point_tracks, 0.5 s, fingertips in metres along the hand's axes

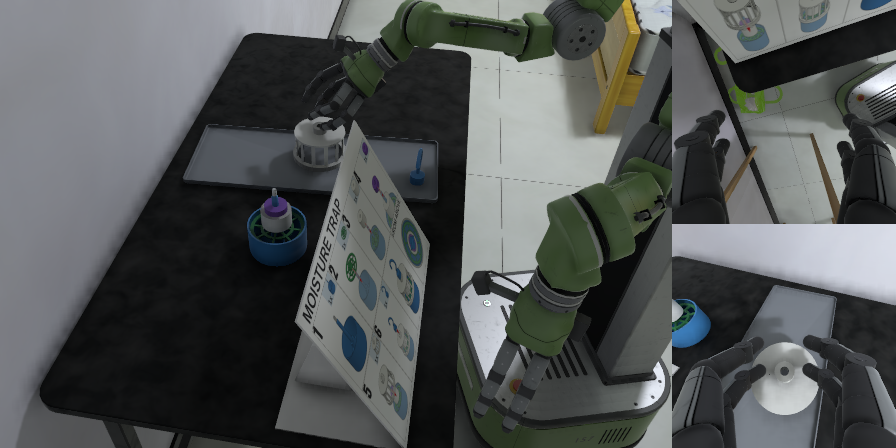R -37 -222 1260, -75 58 32, -22 -67 71, 43, tips 18 -29 147, 18 29 147, -18 30 146, -18 -30 146. L 226 190 829, -14 74 66, 46 -54 70, 126, tips 18 74 147, 18 -74 147, -18 -74 147, -18 74 147. Base. Camera 823, 1 -72 -69
0: (363.2, 69.4, 1.222)
1: (319.5, 118.6, 1.238)
2: (313.0, 100.9, 1.283)
3 thumb: (0.018, -0.029, 0.147)
4 index: (0.018, 0.029, 0.147)
5 middle: (-0.018, 0.030, 0.146)
6 ring: (-0.018, -0.030, 0.146)
10: (543.7, 310.2, 0.750)
11: (525.4, 333.5, 0.881)
12: (494.7, 413.4, 0.778)
13 thumb: (0.018, 0.074, 0.147)
14 index: (0.018, -0.074, 0.147)
15 middle: (-0.018, -0.074, 0.147)
16 ring: (-0.018, 0.074, 0.147)
base: (0.000, 0.000, 0.000)

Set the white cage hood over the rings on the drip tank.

0: (361.4, 79.6, 1.237)
1: (318.0, 127.4, 1.254)
2: (312.2, 110.9, 1.295)
3 thumb: (0.018, -0.027, 0.147)
4 index: (0.018, 0.028, 0.147)
5 middle: (-0.018, 0.027, 0.146)
6 ring: (-0.018, -0.027, 0.146)
10: (543.5, 310.2, 0.750)
11: (525.3, 333.5, 0.881)
12: (494.5, 413.4, 0.778)
